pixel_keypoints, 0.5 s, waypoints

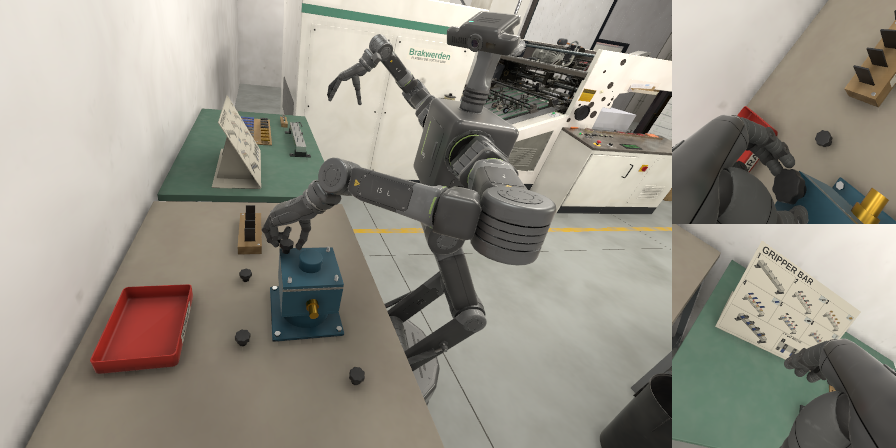R 36 -488 1268, -13 83 54, -99 -12 -5, 96, tips 15 -12 123, 21 106 124, 4 106 125, -13 107 122, -28 104 102. L -113 42 754, -13 83 54, 97 21 -9, 37, tips 15 -21 124, 24 -73 126, 6 -73 125, -10 -41 65, -22 -39 59. Base. Camera 641, 13 -83 -54

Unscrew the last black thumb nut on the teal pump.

R513264500522317500493311500 L454460498456535480446518516t500501500i500500500m500500500r500501501l500500501 B500500500
